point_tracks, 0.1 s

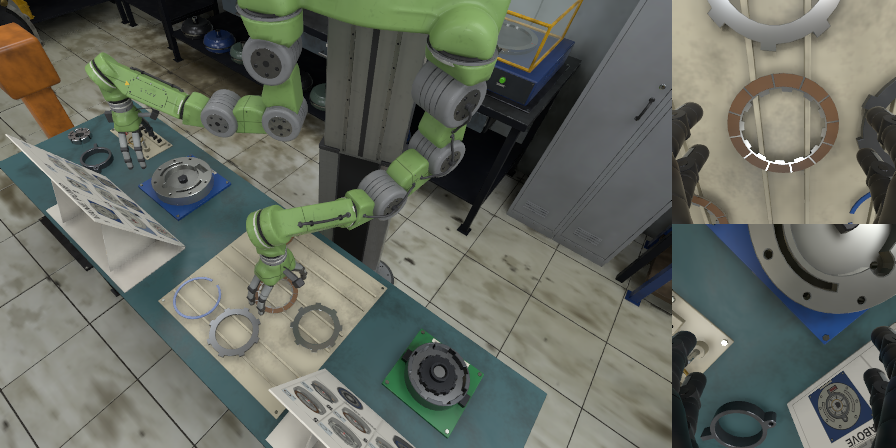R -603 -234 1173, -5 62 78, 13 78 -61, 126, tips 18 -74 147, 18 74 147, -18 74 147, -18 -74 147. L -146 162 960, -5 62 79, -69 55 -47, 123, tips 19 70 147, 18 -69 147, -18 -70 147, -18 69 147. Base. Camera 917, 5 -62 -78
0: (125.4, 114.7, 1.079)
1: (144.3, 132.4, 1.218)
2: (135.5, 163.6, 1.129)
3: (0.018, -0.074, 0.147)
4: (0.018, 0.074, 0.147)
5: (-0.018, 0.074, 0.147)
6: (-0.018, -0.074, 0.147)
10: (273.7, 261.5, 0.865)
11: (255.0, 305.3, 0.926)
12: (298.3, 269.9, 0.993)
13: (0.019, 0.070, 0.147)
14: (0.018, -0.069, 0.147)
15: (-0.018, -0.070, 0.147)
16: (-0.018, 0.069, 0.147)
base: (0.000, 0.000, 0.000)

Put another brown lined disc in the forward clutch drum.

10: (270.5, 263.5, 0.888)
11: (252.4, 305.9, 0.949)
12: (295.1, 271.7, 1.016)
13: (0.019, 0.069, 0.146)
